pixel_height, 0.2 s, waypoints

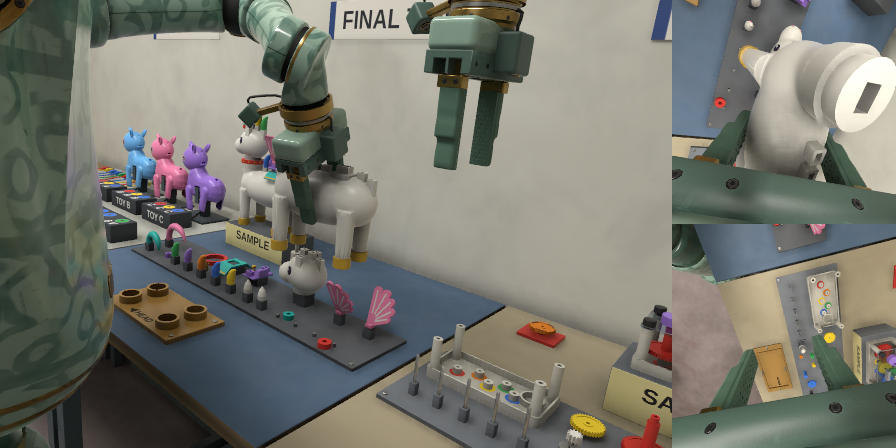R 132 52 507, 0 100 -1, 67 0 74, 60. L -5 156 719, 22 92 34, 50 -40 77, 68. Base. Camera 355, 2 25 97, 100 -8 0

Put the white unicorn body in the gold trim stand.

R464154302 L319214185500518500490 B500500500
